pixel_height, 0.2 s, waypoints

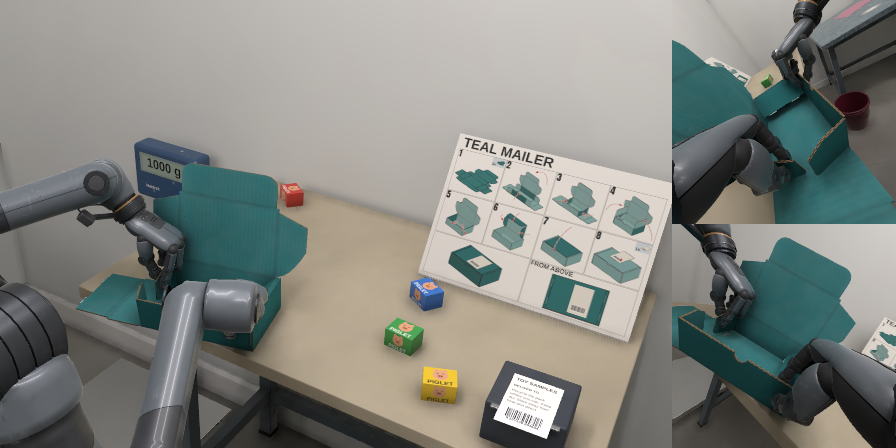R -138 755 1012, -14 95 29, 21 -26 94, 0, tips 17 32 122, 24 48 121, 6 45 68, -14 45 63. L -287 762 1151, 4 100 -8, -98 5 17, 0, tips 11 -38 122, 24 -48 124, 6 -45 63, -14 -43 56. Base. Camera 801, 2 48 88, 100 -5 0

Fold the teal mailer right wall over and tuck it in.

R233329036499500502500t499501500i500504502m500500497r500499498 L164287026497501502500t511464481i497534477m500500500r500500500 B500500500
